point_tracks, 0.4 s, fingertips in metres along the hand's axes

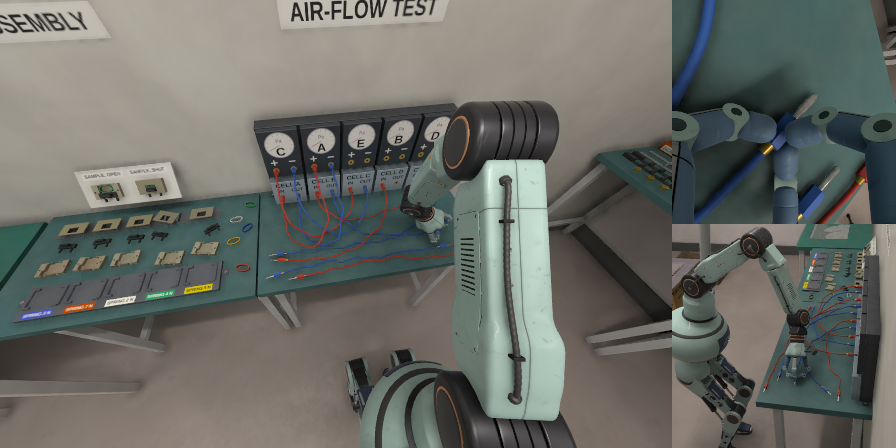R 377 20 832, 59 35 72, 58 43 -69, 10, tips 0 -15 132, 9 5 131, -11 8 133. Base. Head -10 54. Camera 693, 0 -59 -81
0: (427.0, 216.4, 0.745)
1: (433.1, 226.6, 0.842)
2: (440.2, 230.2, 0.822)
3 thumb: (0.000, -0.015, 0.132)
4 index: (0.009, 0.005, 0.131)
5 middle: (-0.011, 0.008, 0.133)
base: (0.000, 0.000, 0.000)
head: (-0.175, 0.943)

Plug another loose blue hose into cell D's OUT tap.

0: (428.6, 214.2, 0.735)
1: (435.8, 225.5, 0.829)
2: (440.7, 227.9, 0.815)
3 thumb: (0.000, -0.012, 0.131)
4 index: (0.009, 0.005, 0.132)
5 middle: (-0.007, 0.004, 0.130)
head: (-0.177, 0.940)
